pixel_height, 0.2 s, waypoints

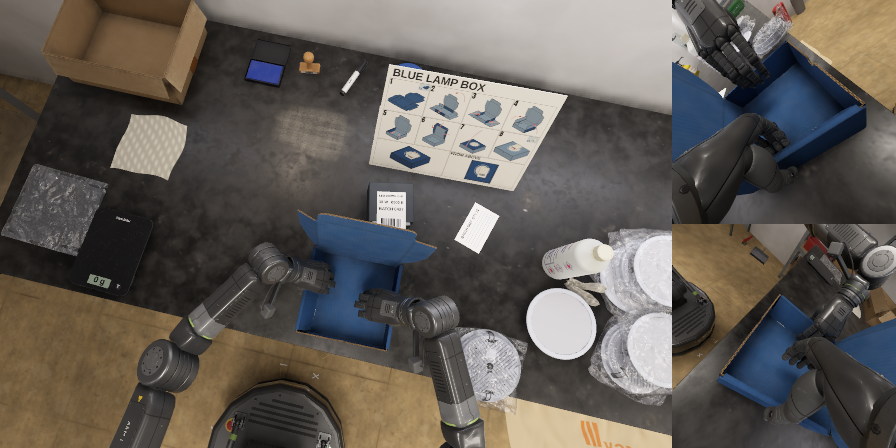R 116 1029 11, 11 99 -1, -97 11 22, 78, tips 15 1 124, 21 93 125, 4 93 125, -13 94 122, -27 95 107. L -59 1089 87, -7 100 1, -98 -7 19, 33, tips 15 -23 124, 21 -71 126, 4 -72 125, -12 -70 122, -27 -69 109. Base. Camera 1113, 0 97 23, 100 0 0

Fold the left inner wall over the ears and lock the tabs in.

R380314083500500500501t500500501i500500500m500501500r500500500l499500500 L311284022500500500499t501500500i500501499m500499500r500500500l500500500 B500500501
